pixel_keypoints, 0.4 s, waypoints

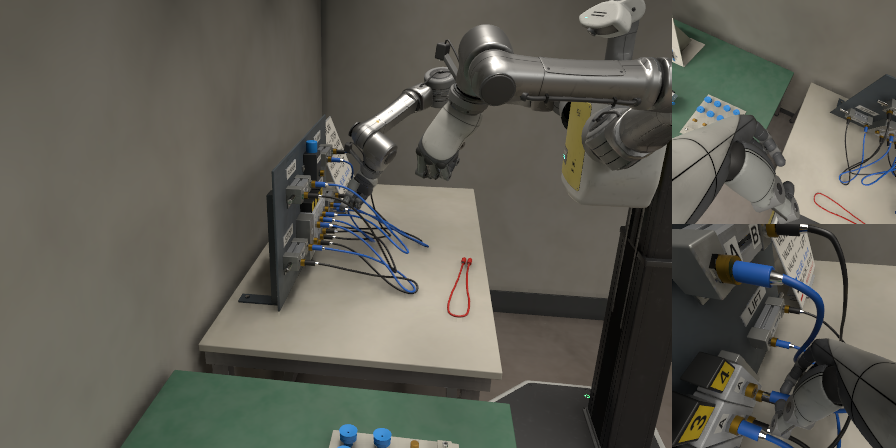R 18 -42 1784, -55 83 3, 15 6 99, 1, tips 18 38 122, 19 61 123, 7 49 67, -11 47 60. L 193 -111 1070, 25 35 90, 67 -74 10, 12, tips 16 -31 122, 18 -71 124, 7 -47 80, -11 -43 71. Base. Camera 759, 0 -93 -37

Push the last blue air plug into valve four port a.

R526429500503479503504478498t501514494i502488494m500500500r500500500 L598359500611397500598419500t500500500i500500500m500499500r500500500 B500500500
